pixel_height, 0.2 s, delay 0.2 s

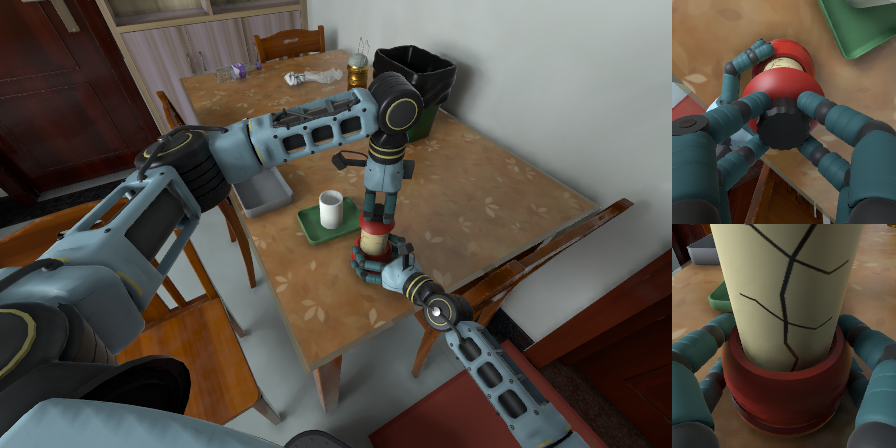R 83 543 407, -53 24 81, 84 0 55, 68, tips 20 -40 131, 19 45 132, -19 52 131, -19 -49 131. L 84 415 407, 1 100 0, 16 0 99, 18, tips 19 17 130, 19 -18 130, -19 -18 130, -19 17 130. Base. Head 26 48. Camera 577, 0 74 67, 100 0 0

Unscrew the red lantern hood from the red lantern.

R371249033500501500485t498530493i500449485m500443487r500557484 L377210163499383500484t499493497i500512495m500513496r500488495 B500500500
